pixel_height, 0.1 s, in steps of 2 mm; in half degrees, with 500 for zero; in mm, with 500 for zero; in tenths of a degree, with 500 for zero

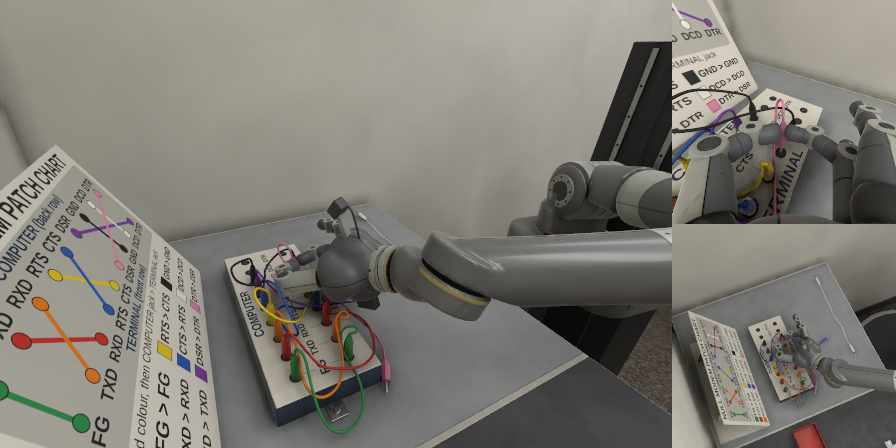R -64 319 472, -72 36 59, 63 -3 78, 2, tips 0 -15 158, 30 94 177, 0 11 161, -30 95 176. Base. Camera 1213, 1 46 89, 100 -1 0

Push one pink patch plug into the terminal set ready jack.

R297263447500500500498t500507496i500500500m500487493r500500500 B500500500
